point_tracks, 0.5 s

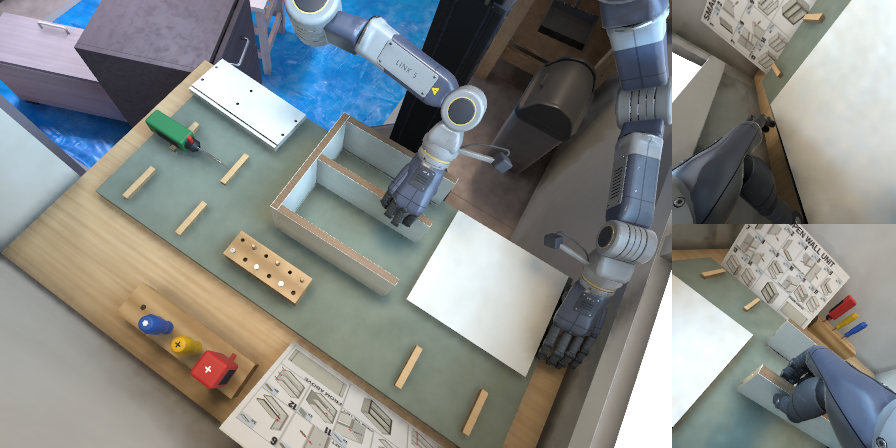R 146 -21 781, -7 35 94, -54 78 -33, 10, tips 15 35 124, 20 60 125, 4 60 125, -13 60 122, -28 60 109. L 469 214 824, 15 48 86, 52 -78 34, 96, tips 15 36 106, 21 -130 107, 4 -131 109, -13 -131 105, -31 -125 83. Base. Camera 840, 7 -35 -93
0: (424.0, 186.9, 0.669)
1: (410.5, 207.0, 0.786)
2: (403.5, 218.4, 0.776)
3: (0.015, 0.035, 0.124)
4: (0.020, 0.060, 0.125)
5: (0.004, 0.060, 0.125)
6: (-0.013, 0.060, 0.122)
7: (-0.028, 0.060, 0.109)
10: (576.1, 306.5, 0.720)
11: (562.8, 300.0, 0.844)
12: (545.1, 347.2, 0.804)
13: (0.015, 0.036, 0.106)
14: (0.021, -0.130, 0.107)
15: (0.004, -0.131, 0.109)
16: (-0.013, -0.131, 0.105)
17: (-0.031, -0.125, 0.083)
base: (0.000, 0.000, 0.000)

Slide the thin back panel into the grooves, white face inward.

0: (423.8, 185.3, 0.666)
1: (409.2, 207.6, 0.781)
2: (404.4, 215.2, 0.775)
3: (0.019, 0.067, 0.108)
4: (0.020, 0.043, 0.118)
5: (0.004, 0.052, 0.121)
6: (-0.012, 0.054, 0.120)
7: (-0.028, 0.058, 0.109)
10: (571.8, 304.1, 0.721)
11: (559.0, 297.7, 0.845)
12: (541.5, 344.9, 0.805)
